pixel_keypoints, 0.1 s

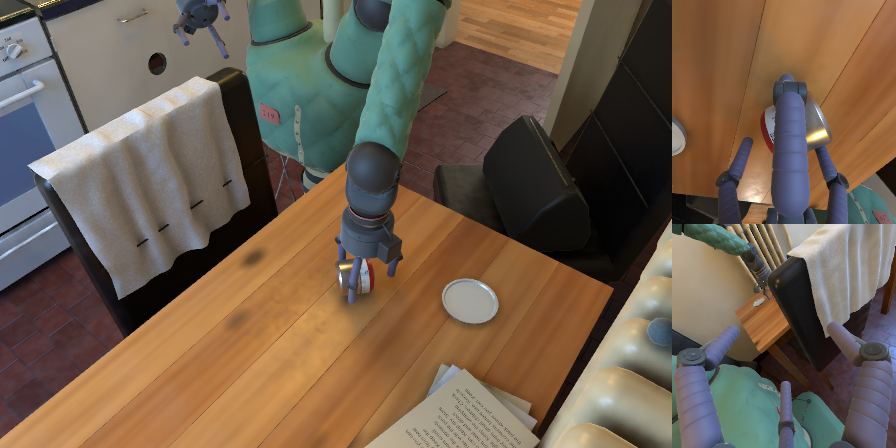R -261 -393 1152, 41 80 -44, -89 25 -37, 102. L 45 92 937, -4 71 70, -98 10 -15, 91. Camera 757, -1 -71 -71

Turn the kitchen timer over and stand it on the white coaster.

R361173500406220501348231499 L539507505493581496554578506
